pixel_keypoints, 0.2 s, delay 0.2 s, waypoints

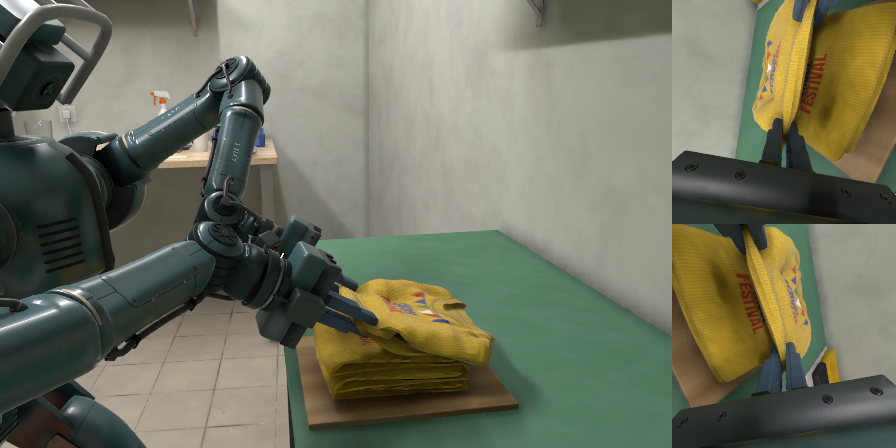R 34 122 680, 83 41 38, 50 -85 -15, 7. L 15 94 802, 86 49 11, -50 85 15, 7. Base. Camera 1200, -2 -97 -26

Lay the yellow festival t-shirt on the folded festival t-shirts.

R422620505505676503513653504 L420561504491624503498604504 B500500500
